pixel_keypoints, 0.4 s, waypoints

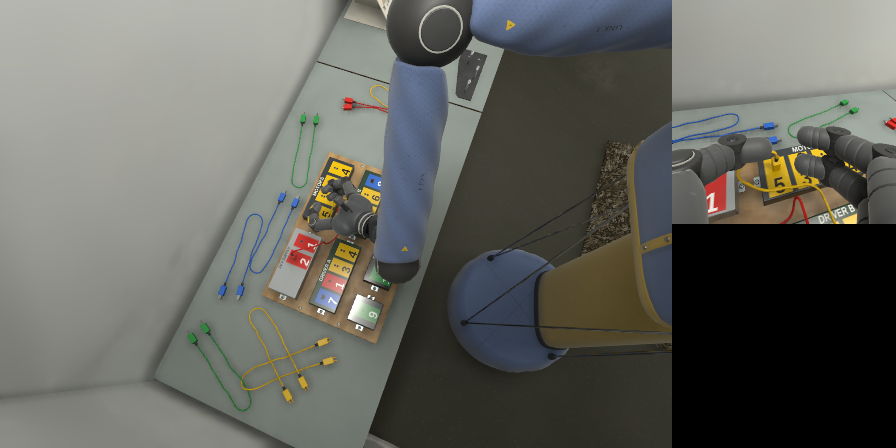R -40 -66 1058, -60 -36 71, 64 -75 17, 23, tips 0 -23 158, 15 22 160, -15 22 160. Base. Camera 2005, -5 -32 -95

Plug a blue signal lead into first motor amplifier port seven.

R513484498479472498491451499t500500500i500500500m500500500 B508499506
